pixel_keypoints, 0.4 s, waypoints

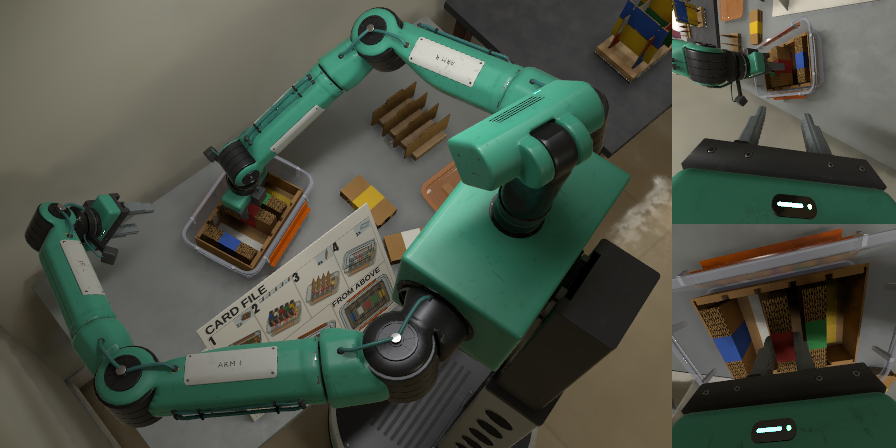R -196 -35 1839, -2 42 91, 49 -79 38, 26. L -386 -11 1617, 55 -9 83, -59 67 46, 50. Base. Camera 1749, 3 -41 -91

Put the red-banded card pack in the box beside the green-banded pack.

R409444509406495508419464510 L256498500295508500313472500 B500499500
